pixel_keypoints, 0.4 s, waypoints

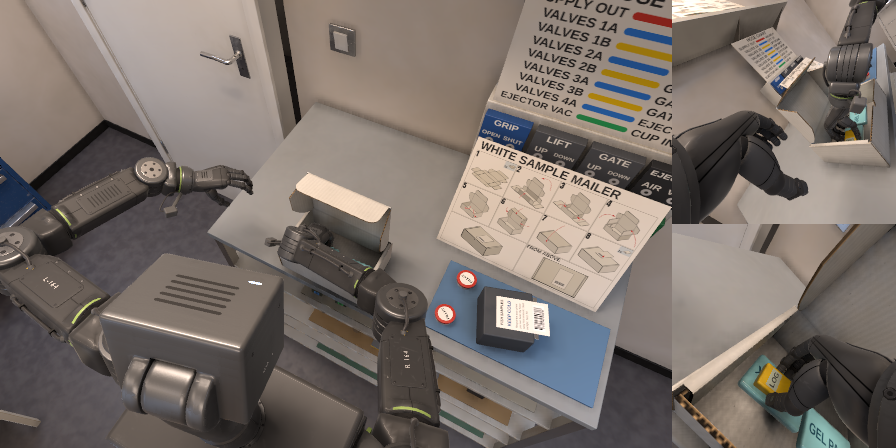R -57 62 1140, 5 54 84, 38 -79 49, 27, tips 13 17 105, 18 56 105, 4 57 106, -11 57 103, -23 51 92. L -240 -67 1029, 46 39 80, -85 45 27, 58, tips 13 -4 105, 18 -75 105, 3 -75 105, -11 -75 102, -23 -76 91. Base. Camera 1838, -5 -54 -84

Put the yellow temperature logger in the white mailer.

R474496500474545498483520502t500497500i500503500m500503500r500503500l500503500 L367422500390468499413448501t500501500i500499500m500500500r500500500l500500501 B500500500
